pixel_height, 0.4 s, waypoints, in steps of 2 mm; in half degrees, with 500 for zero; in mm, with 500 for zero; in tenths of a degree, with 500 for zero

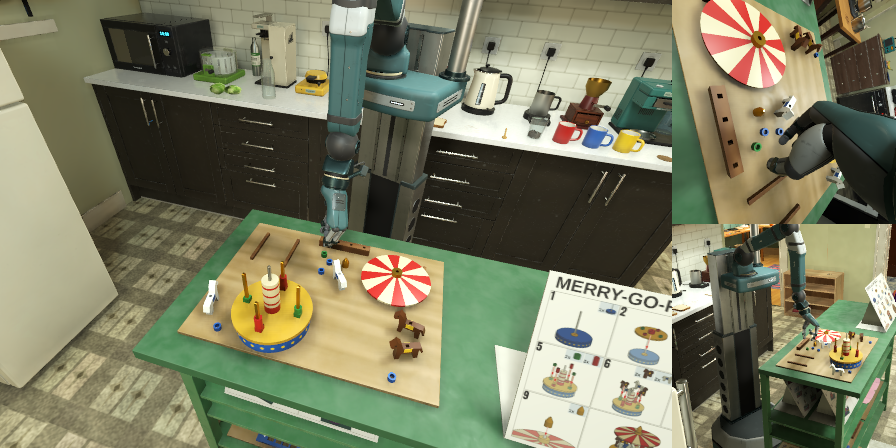R 1 560 690, -33 92 21, 21 29 -93, 14, tips 15 26 124, 15 68 125, 7 43 74. Base. Camera 1543, 3 60 80, 100 -5 0

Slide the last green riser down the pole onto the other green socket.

R323235490474566476501t500500500i500500500m500500499
